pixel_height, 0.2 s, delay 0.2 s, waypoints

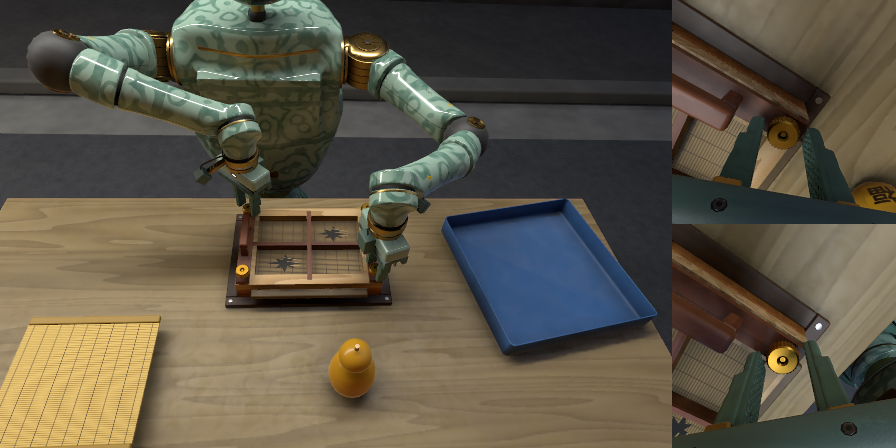R -154 715 658, 0 100 0, -77 0 64, 35. L 118 715 505, -1 100 0, 37 0 -93, 35. Base. Camera 800, 4 76 65, 100 -5 0

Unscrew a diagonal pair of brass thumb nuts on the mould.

R248207075500499500500 L375269075500500500500 B500500500
